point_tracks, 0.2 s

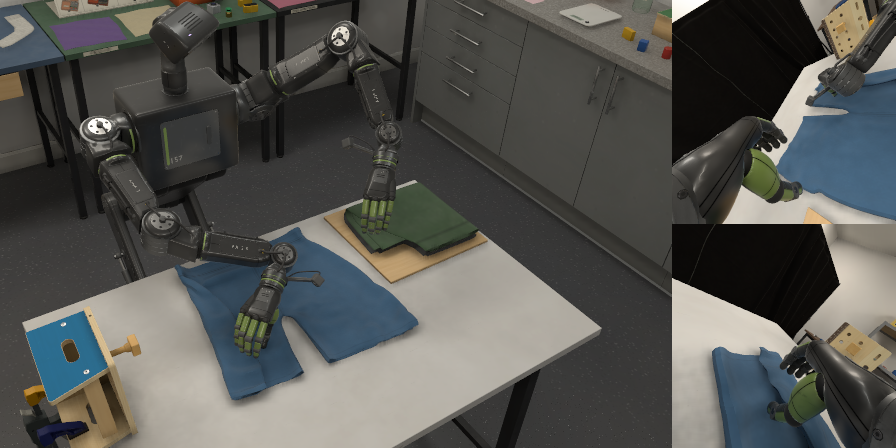R -178 287 1697, -20 97 16, -24 11 -96, 52, tips 15 14 124, 21 80 125, 4 80 125, -12 81 122, -27 83 109. L 83 -4 1830, -9 91 41, 18 -39 90, 62, tips 15 -8 125, 21 -85 125, 4 -85 125, -13 -86 121, -28 -88 109. Base. Camera 1315, 5 -79 -62
0: (267.5, 297.3, 1.678)
1: (263.3, 342.3, 1.732)
2: (252.8, 350.8, 1.663)
3: (0.015, 0.014, 0.124)
4: (0.021, 0.080, 0.125)
5: (0.004, 0.080, 0.125)
6: (-0.012, 0.081, 0.122)
7: (-0.027, 0.083, 0.109)
10: (373.8, 176.6, 1.781)
11: (370.4, 215.2, 1.867)
12: (366.0, 227.9, 1.793)
13: (0.015, -0.008, 0.125)
14: (0.021, -0.085, 0.125)
15: (0.004, -0.085, 0.125)
16: (-0.013, -0.086, 0.121)
17: (-0.028, -0.088, 0.109)
base: (0.000, 0.000, 0.000)

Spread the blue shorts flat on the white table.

0: (265.9, 299.8, 1.675)
1: (261.8, 344.7, 1.729)
2: (251.1, 353.4, 1.660)
3: (0.015, 0.013, 0.124)
6: (-0.012, 0.082, 0.122)
7: (-0.027, 0.084, 0.109)
10: (373.7, 176.6, 1.781)
11: (370.4, 215.1, 1.867)
12: (365.9, 227.8, 1.793)
13: (0.015, -0.009, 0.125)
16: (-0.012, -0.086, 0.121)
17: (-0.028, -0.087, 0.109)
